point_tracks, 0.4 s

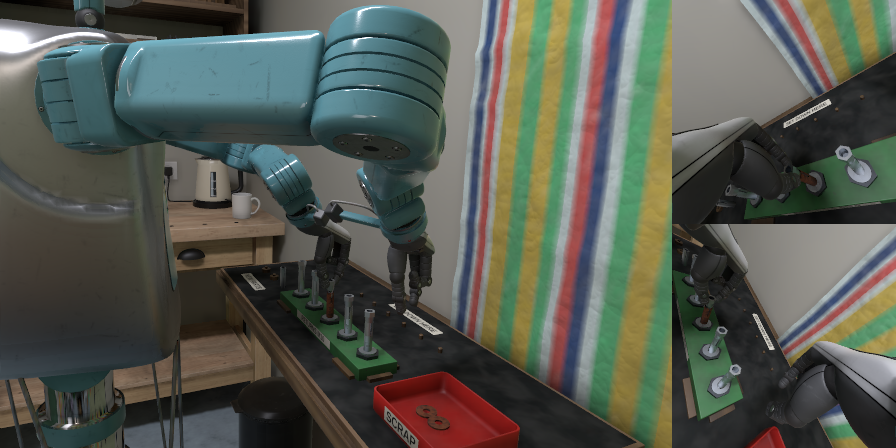R 110 119 780, -3 98 21, 57 -16 80, 13, tips 15 27 125, 15 67 126, 7 43 74. L -10 105 959, -4 98 21, -67 13 -73, 4, tips 16 -33 124, 16 -59 125, 7 -45 63. Base. Camera 422, 4 -98 -21
0: (411.7, 224.0, 0.755)
1: (401.7, 303.3, 0.767)
2: (411.6, 297.3, 0.794)
3: (0.015, 0.027, 0.125)
4: (0.015, 0.067, 0.126)
5: (0.007, 0.043, 0.074)
10: (332.4, 216.3, 0.934)
11: (325.6, 279.9, 0.950)
12: (334.2, 277.2, 0.968)
13: (0.016, -0.033, 0.124)
14: (0.016, -0.059, 0.125)
15: (0.007, -0.045, 0.063)
base: (0.000, 0.000, 0.000)

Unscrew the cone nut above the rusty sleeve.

0: (411.6, 224.0, 0.755)
1: (401.6, 303.3, 0.767)
2: (411.6, 297.2, 0.794)
5: (0.007, 0.044, 0.074)
10: (333.0, 216.2, 0.934)
11: (324.7, 279.7, 0.951)
12: (336.2, 277.1, 0.968)
13: (0.016, -0.030, 0.124)
14: (0.015, -0.062, 0.125)
